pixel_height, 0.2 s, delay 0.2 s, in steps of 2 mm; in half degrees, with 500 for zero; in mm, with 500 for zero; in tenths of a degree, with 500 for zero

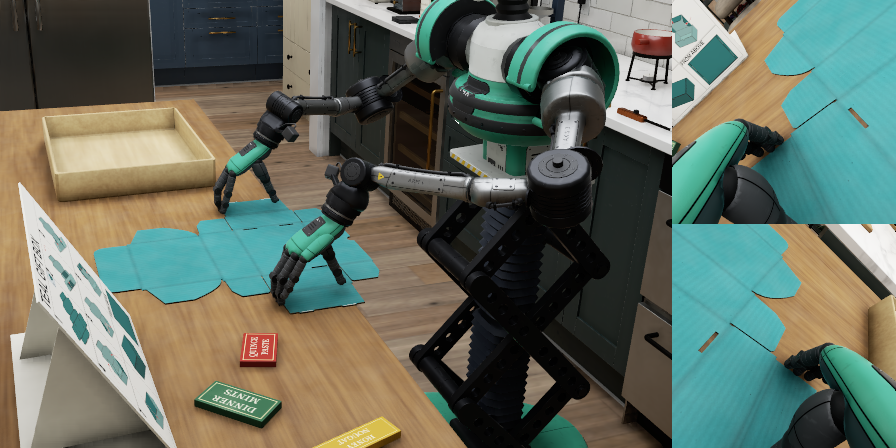R -175 682 1738, 9 100 4, -94 9 -33, 96, tips 15 -12 123, 21 106 124, 4 106 126, -13 107 122, -28 104 102. L -30 681 1342, 9 100 3, 94 -10 34, 96, tips 15 12 123, 21 -106 124, 4 -105 126, -13 -107 122, -28 -104 102. Base. Camera 1552, 1 39 92, 100 -2 0

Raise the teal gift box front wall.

R252204431500500499500t500500500i500500500m500498501r500500500 L315289431500500499500t500500500i500500500m500501500 B500500500
